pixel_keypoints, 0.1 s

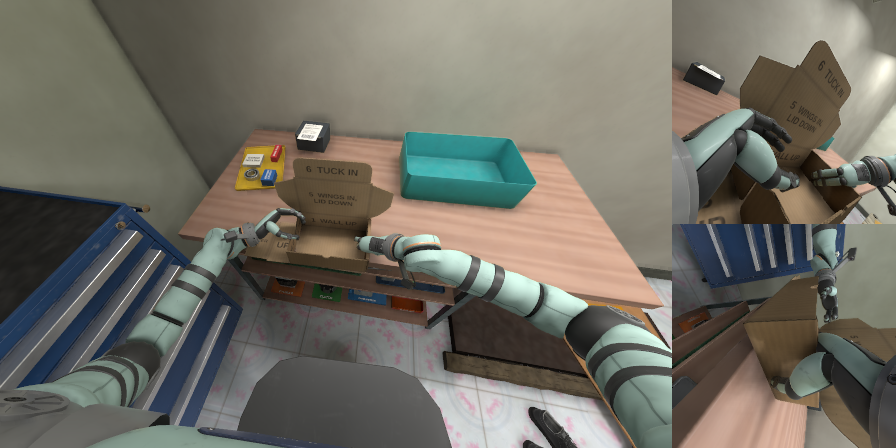R 91 59 645, 6 3 100, -98 -21 6, 5, tips 12 32 103, 18 49 105, 4 51 105. L -99 3 599, 97 23 -8, -24 86 -45, 36, tips 1 -10 103, 18 -59 105, 1 -58 105. Base. Head 6 46. Camera 1369, -1 -61 -79

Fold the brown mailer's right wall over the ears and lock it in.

R535535502534530502528529501t501509497i500494498m500495498 L410478468449516497456492484t510491502i500500500m501499500 B500500500
